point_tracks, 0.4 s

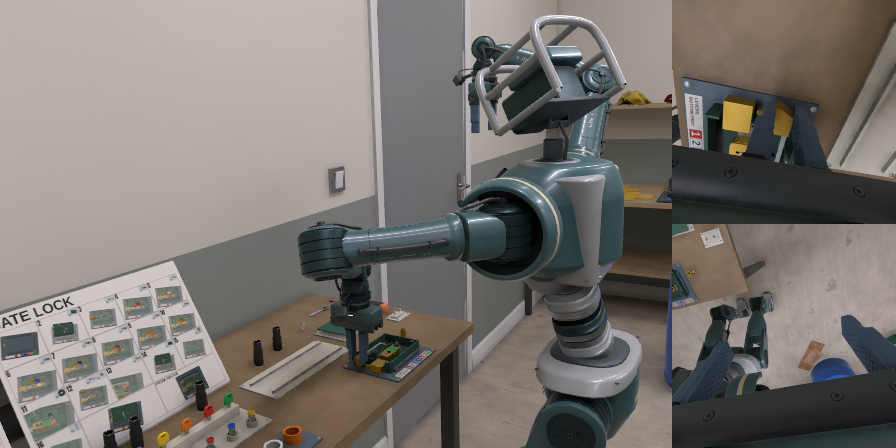R 407 -266 1581, 5 98 21, 58 -20 79, 110. L 50 298 1297, 5 97 22, -82 -9 57, 18. Base. Camera 595, -5 -98 -21
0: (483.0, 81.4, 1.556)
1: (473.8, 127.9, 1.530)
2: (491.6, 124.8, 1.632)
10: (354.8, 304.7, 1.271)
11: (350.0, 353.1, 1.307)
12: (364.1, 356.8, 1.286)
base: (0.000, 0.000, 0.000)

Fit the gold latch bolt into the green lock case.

0: (483.1, 81.5, 1.556)
1: (474.0, 128.0, 1.530)
2: (491.7, 124.8, 1.632)
10: (354.5, 306.7, 1.272)
11: (353.4, 355.8, 1.304)
12: (360.9, 357.7, 1.293)
